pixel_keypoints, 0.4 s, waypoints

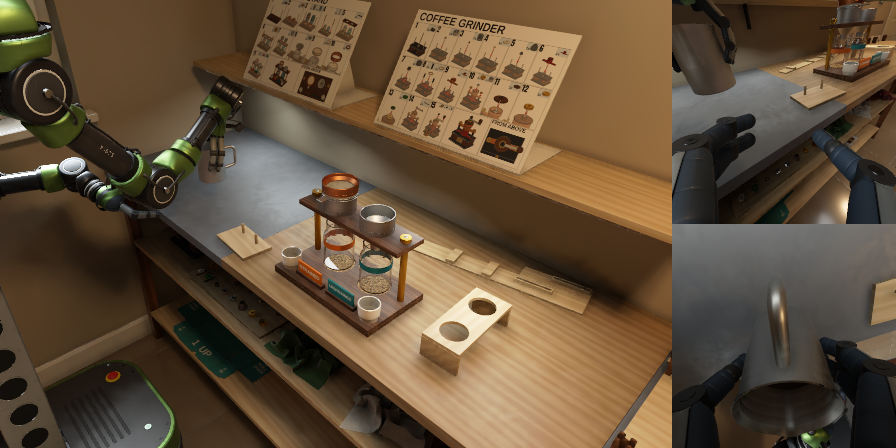R -378 -191 1575, -21 89 40, 44 45 -78, 70, tips 0 -43 145, 12 45 147, -12 43 147. L -506 -54 1464, 95 16 28, 11 65 -75, 62, tips 0 40 146, 12 -39 146, -12 -39 146. Base. Camera 1623, 0 -85 -52

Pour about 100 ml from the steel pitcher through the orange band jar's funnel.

R391344432387396441390413444t500535491i500471495m500471495 L275458500318485497322455502t500500500i500499500m500500500 B500500500
